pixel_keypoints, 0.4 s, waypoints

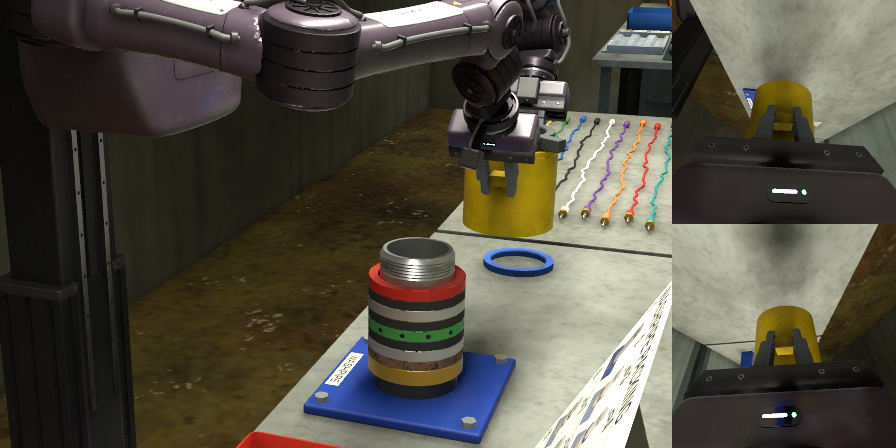R 222 -53 1354, 19 63 75, -94 -11 33, 24. L 281 -102 1506, -20 94 -27, 94 11 -33, 24. Camera 583, 0 -95 -30

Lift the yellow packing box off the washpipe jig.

R663411543676496544663493538 L702347537698451541685449535
